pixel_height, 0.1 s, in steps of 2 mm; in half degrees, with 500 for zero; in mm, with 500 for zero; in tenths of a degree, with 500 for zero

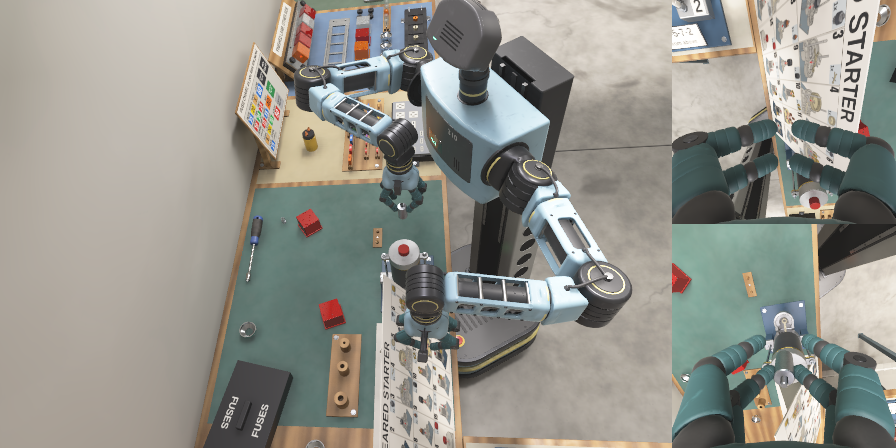R 2 1049 821, 0 100 0, 98 0 -22, 35, tips 18 -26 131, 19 26 131, -19 17 130, -19 -16 130. L 24 1046 452, 0 100 0, -98 0 18, 11, tips 19 14 109, 19 -14 109, -19 -13 109, -19 13 109. Base. Camera 2124, -13 80 59, 99 16 0

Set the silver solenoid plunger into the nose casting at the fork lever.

R402199538500500500499t500500500i500500500m500477489r500523489 L427337540500500500501i500500500m500501499r500500500 B500500500
